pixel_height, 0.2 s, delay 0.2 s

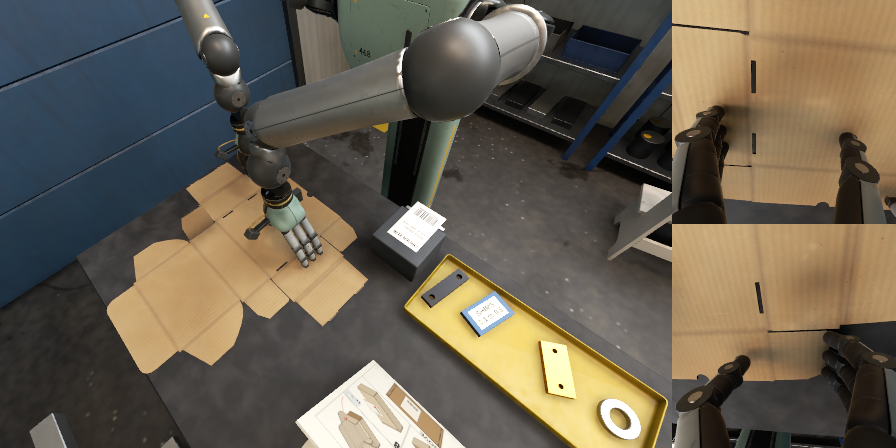R -228 607 600, 8 99 -8, -71 11 70, 83, tips 0 -49 145, 23 52 146, 0 52 146, -23 52 146. L -139 614 390, 0 100 -1, -72 0 69, 126, tips 0 75 146, 23 -74 147, 0 -74 147, -23 -74 147. Base. Camera 632, -4 82 57, 100 5 0

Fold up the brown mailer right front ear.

R264169044498500498483t500499500i500486500m500487501r500485500 L290238008500500500500t500500499i500503501m500503501r500506502 B500500500
